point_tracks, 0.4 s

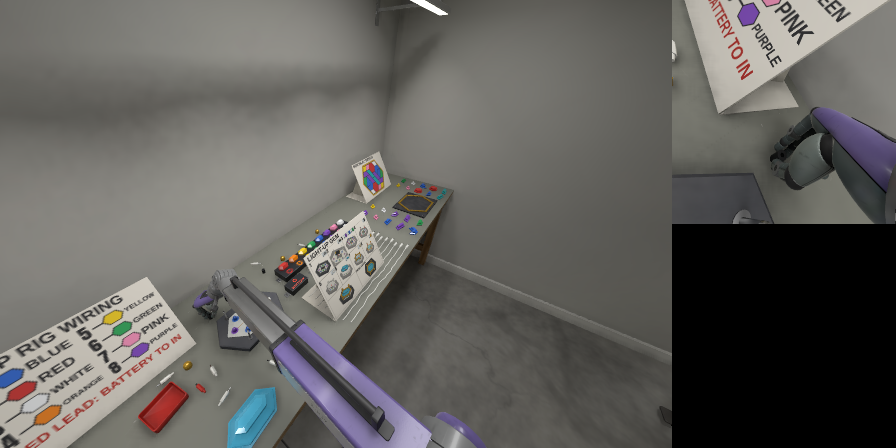R -511 368 906, -1 82 57, -100 -2 1, 10, tips 15 35 122, 23 61 122, 6 59 123, -8 31 77, -18 32 70. Base. Camera 1703, 0 -82 -57
0: (198.5, 295.1, 0.837)
1: (212.3, 313.9, 0.906)
2: (205.0, 313.8, 0.906)
3: (0.015, 0.035, 0.122)
4: (0.023, 0.061, 0.122)
5: (0.006, 0.059, 0.123)
6: (-0.008, 0.031, 0.077)
7: (-0.018, 0.032, 0.070)
base: (0.000, 0.000, 0.000)

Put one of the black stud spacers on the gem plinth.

0: (197.3, 292.6, 0.821)
1: (210.3, 312.1, 0.889)
2: (205.3, 311.9, 0.890)
3: (0.015, 0.044, 0.118)
4: (0.023, 0.056, 0.121)
5: (0.006, 0.053, 0.121)
6: (-0.008, 0.030, 0.071)
7: (-0.016, 0.030, 0.063)
